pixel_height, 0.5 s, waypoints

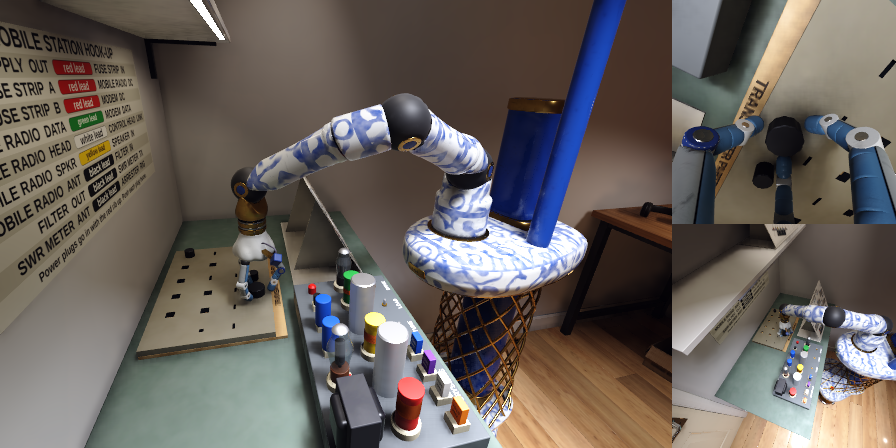R -176 458 665, -2 100 1, -97 -1 -23, 49, tips 0 -33 147, 28 17 147, -28 16 147. Base. Camera 497, 1 40 92, 100 -3 0

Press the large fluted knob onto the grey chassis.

R255286039500500500472t500510500i493496500m509495500 B500500500
